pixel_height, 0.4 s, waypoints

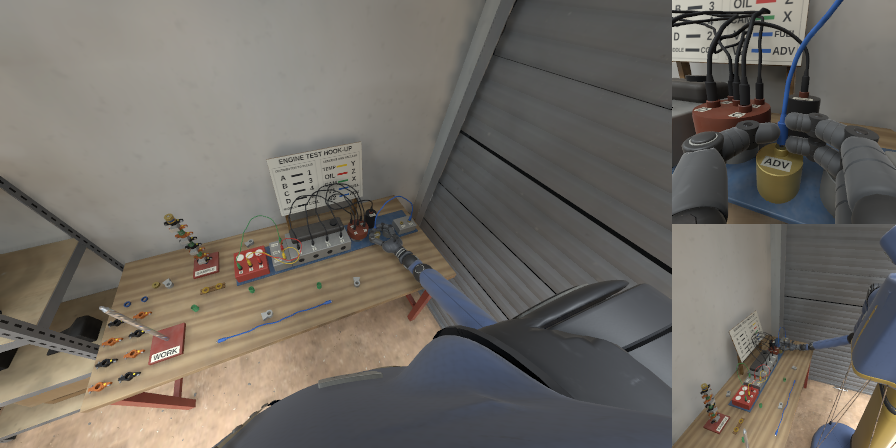R 212 936 788, -56 0 83, 83 1 56, 5, tips 0 -16 160, 15 10 161, -15 13 160. Base. Camera 1011, 0 75 66, 100 0 0

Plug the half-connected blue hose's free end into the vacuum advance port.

R374227074500500500514t500495499i500511499m500506500 B500500500
